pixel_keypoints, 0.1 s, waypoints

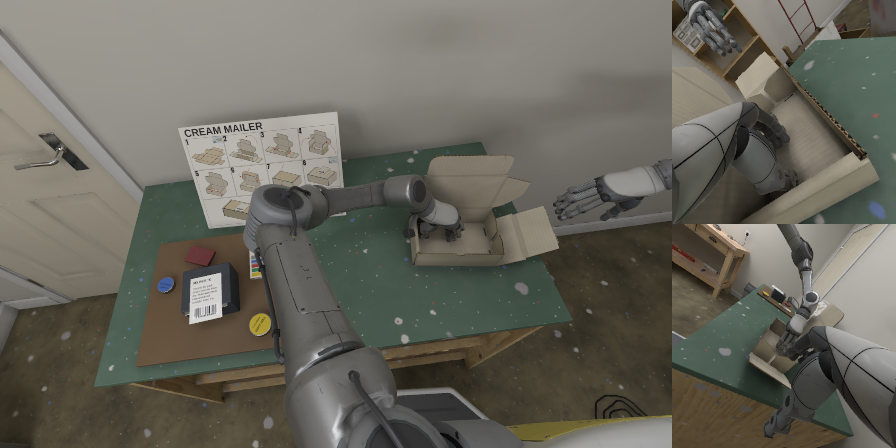R 588 -19 770, -16 52 84, -99 -12 -12, 101, tips 9 -8 133, 24 108 136, 7 110 135, -11 111 131. L 285 34 913, 8 46 88, -100 2 8, 44, tips 14 -22 133, 25 -82 135, 6 -81 135, -11 -83 131. Base. Camera 823, -6 -54 -84

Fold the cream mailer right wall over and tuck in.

R797447518767496513733489517t503518501i501490499m500483500r500484500 L607490514588521512607520513t500499500i500502501m500500500r500500500
